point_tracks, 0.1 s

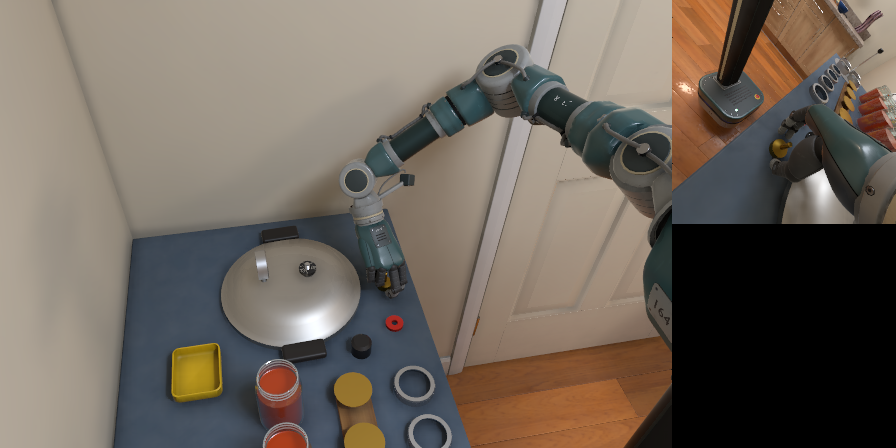R 101 113 1203, -1 72 70, 45 63 -64, 42, tips 15 19 124, 24 75 125, 7 75 125, -10 41 64, -22 40 58. Base. Camera 944, 0 -71 -70
0: (389.1, 237.4, 1.119)
1: (377.1, 268.6, 1.222)
2: (392.3, 289.5, 1.183)
3: (0.015, 0.019, 0.124)
4: (0.024, 0.075, 0.125)
5: (0.007, 0.075, 0.125)
6: (-0.010, 0.041, 0.064)
7: (-0.022, 0.040, 0.058)
base: (0.000, 0.000, 0.000)

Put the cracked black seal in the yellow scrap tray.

0: (389.9, 228.4, 1.102)
1: (377.6, 260.8, 1.205)
2: (393.1, 281.7, 1.166)
6: (-0.010, 0.041, 0.066)
